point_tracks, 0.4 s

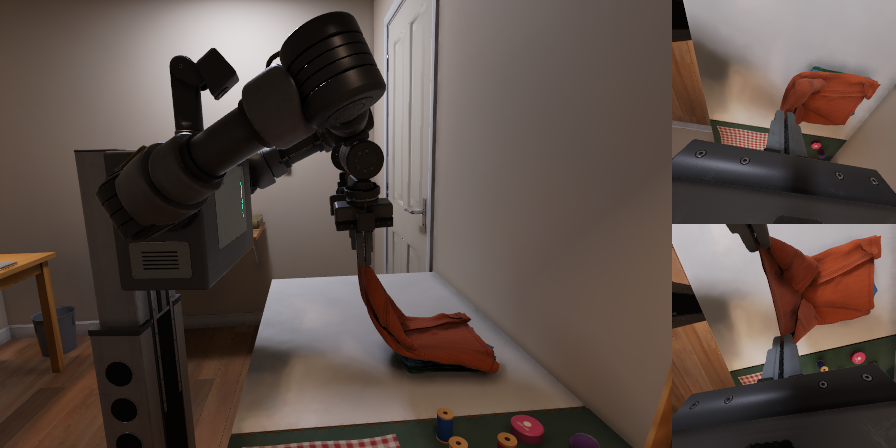R 59 71 766, 6 94 34, 99 -8 6, 3. L 50 49 884, 8 100 1, 99 -8 6, 3. Base. Camera 468, -2 -98 -18
0: (361.6, 201.7, 0.725)
1: (358.2, 258.0, 0.765)
2: (369.1, 257.0, 0.766)
10: (351.9, 193.2, 0.882)
11: (360.6, 243.1, 0.885)
12: (351.2, 243.9, 0.883)
base: (0.000, 0.000, 0.000)

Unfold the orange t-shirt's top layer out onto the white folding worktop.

0: (362.2, 202.0, 0.725)
1: (358.2, 258.3, 0.765)
2: (370.0, 257.3, 0.766)
10: (352.3, 193.3, 0.882)
11: (361.4, 243.2, 0.884)
12: (351.0, 244.1, 0.883)
base: (0.000, 0.000, 0.001)
